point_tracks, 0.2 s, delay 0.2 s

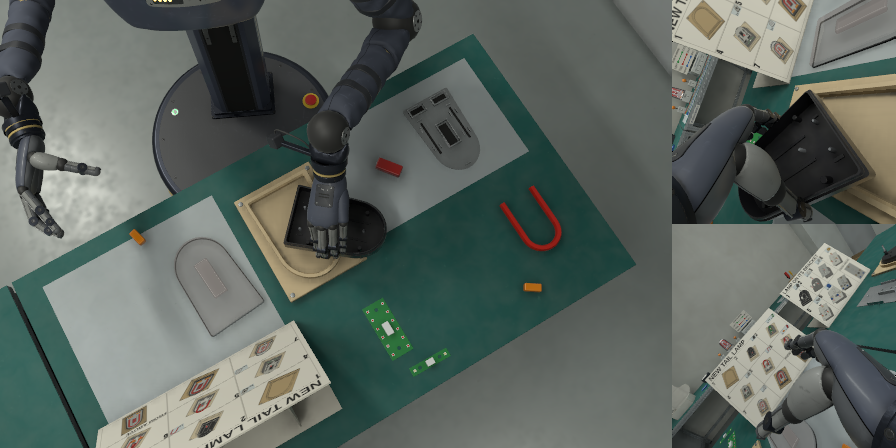R -441 -41 1222, 88 48 1, -46 85 -25, 96, tips 15 -12 123, 21 106 124, 4 106 125, -13 107 122, -28 104 102. L -13 -3 1403, 20 31 93, 23 -94 26, 96, tips 14 17 121, 21 -112 122, 4 -109 124, -12 -108 121, -28 -102 104. Base. Camera 1426, 0 -26 -97
0: (10.6, 164.5, 1.221)
1: (92.2, 170.1, 1.237)
2: (54.2, 228.1, 1.208)
3: (0.015, -0.012, 0.123)
4: (0.021, 0.106, 0.124)
5: (0.004, 0.106, 0.125)
6: (-0.013, 0.107, 0.122)
7: (-0.028, 0.104, 0.102)
10: (314.5, 200.6, 1.291)
11: (335.3, 193.6, 1.418)
12: (321.4, 249.8, 1.388)
13: (0.014, 0.017, 0.121)
14: (0.021, -0.112, 0.122)
15: (0.004, -0.109, 0.124)
16: (-0.012, -0.108, 0.121)
17: (-0.028, -0.102, 0.104)
base: (0.000, 0.000, 0.000)

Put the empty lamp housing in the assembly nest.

10: (299.5, 194.1, 1.295)
11: (328.1, 194.6, 1.418)
12: (297.4, 244.2, 1.391)
13: (0.014, 0.002, 0.124)
14: (0.021, -0.096, 0.127)
15: (0.004, -0.102, 0.125)
16: (-0.012, -0.105, 0.122)
